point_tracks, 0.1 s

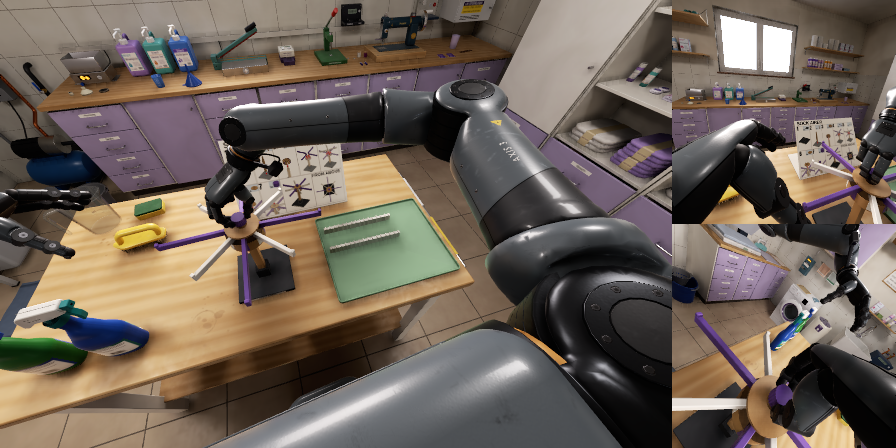R -233 -16 562, 1 61 79, -86 41 -31, 22, tips 16 28 123, 25 66 124, 6 66 124, -13 40 63. L -480 -1 431, 63 21 75, 27 84 -47, 96, tips 17 13 122, 29 -106 123, 6 -107 125, -18 -107 121. Base. Head -20 52. Camera 715, 0 -62 -78
0: (217.0, 177.8, 0.468)
1: (245.8, 212.8, 0.569)
2: (228.3, 219.9, 0.556)
3: (0.016, 0.028, 0.123)
4: (0.025, 0.066, 0.124)
5: (0.006, 0.066, 0.124)
6: (-0.013, 0.040, 0.063)
10: (-49.7, 204.4, 0.341)
11: (63.4, 250.7, 0.404)
12: (79.2, 197.2, 0.458)
13: (0.017, 0.013, 0.122)
14: (0.029, -0.106, 0.123)
15: (0.006, -0.107, 0.125)
16: (-0.018, -0.107, 0.121)
base: (0.000, 0.000, 0.000)
head: (-0.350, 0.900)

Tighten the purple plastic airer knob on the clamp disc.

0: (217.1, 177.8, 0.468)
1: (242.9, 215.5, 0.564)
2: (231.1, 217.1, 0.561)
3: (0.020, 0.060, 0.110)
4: (0.024, 0.051, 0.119)
5: (0.006, 0.049, 0.117)
6: (-0.013, 0.040, 0.061)
10: (-50.4, 204.8, 0.341)
11: (62.8, 251.0, 0.404)
12: (78.6, 197.4, 0.458)
